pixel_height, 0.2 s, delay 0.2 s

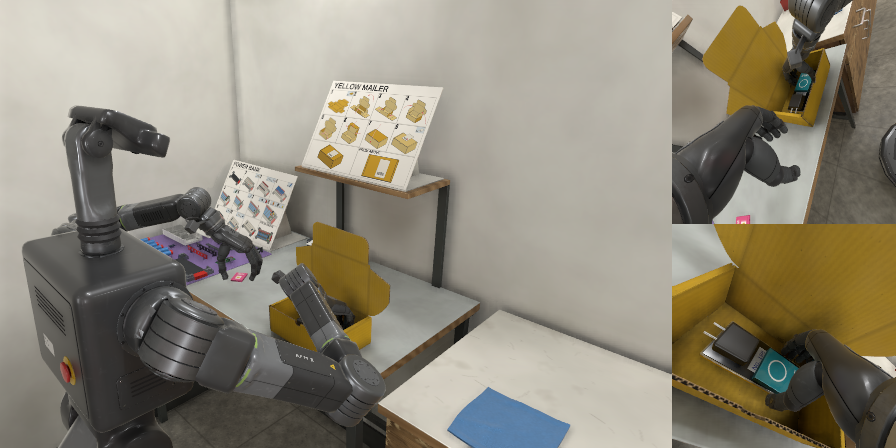R -17 693 1079, 2 100 3, 70 -4 71, 69, tips 15 4 125, 21 88 126, 4 89 126, -12 89 122, -27 90 109. L -259 569 1168, 0 100 0, -100 0 -1, 56, tips 15 -11 124, 21 -82 125, 3 -83 126, -12 -82 121, -28 -84 109. Base. Camera 720, 0 34 94, 100 0 0

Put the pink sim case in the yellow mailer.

R327320068500500500499t500500500i500500500m500500500r500500500l500501500 L238274151500500500499t500500500i500500500m500500500r500499500l500500500 B500500500
